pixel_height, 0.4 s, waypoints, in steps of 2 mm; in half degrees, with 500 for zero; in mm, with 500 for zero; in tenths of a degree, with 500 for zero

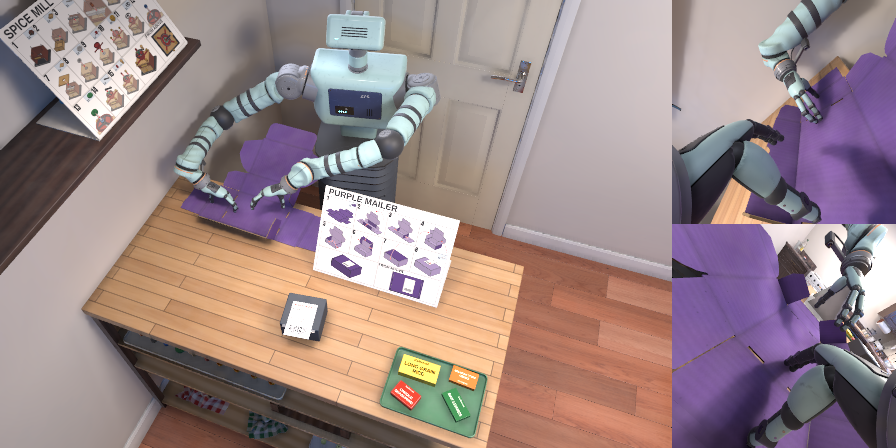R -453 1543 1303, 2 100 -2, 92 -3 -38, 81, tips 13 -10 102, 17 89 104, 4 89 105. L -275 1473 1234, -23 97 -9, 96 24 14, 81, tips 13 10 103, 18 -89 104, 3 -95 104. Base. Camera 2446, -2 79 62, 100 3 0

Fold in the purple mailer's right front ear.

R223206446501500501491t497504500i500500499m500493502 L264206478496545482500t500501500i500500500m500505502 B500500500
